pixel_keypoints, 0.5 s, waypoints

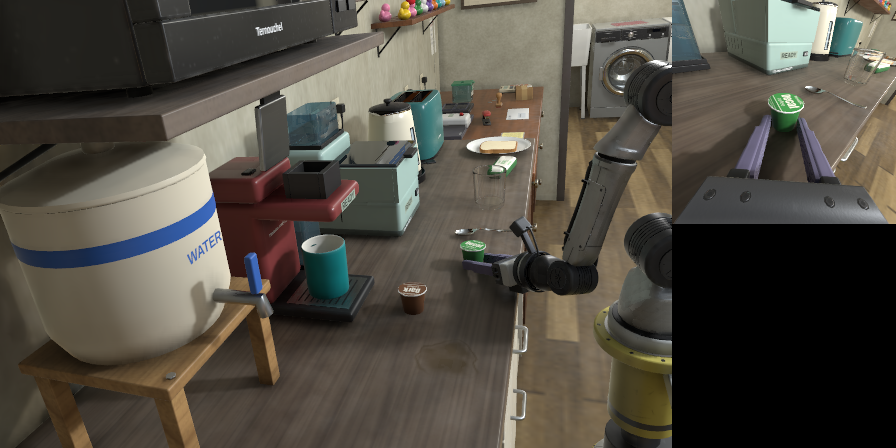R 279 74 1067, -36 -4 93, 90 -26 34, 38. Camera 525, -11 -92 -39

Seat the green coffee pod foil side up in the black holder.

R682530479627529481649517480
